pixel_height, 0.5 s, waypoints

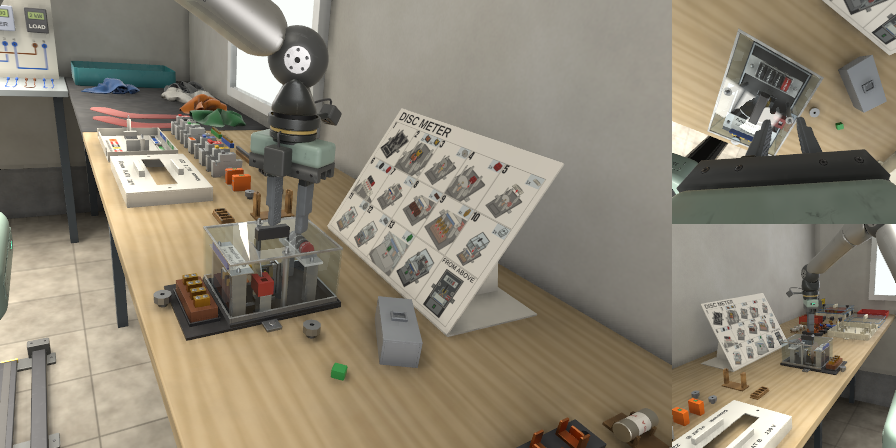R -43 266 647, 0 100 0, 88 0 -47, 36. Base. Camera 414, 4 38 92, 99 -10 0

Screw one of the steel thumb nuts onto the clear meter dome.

R304246127500424500500 B500500500
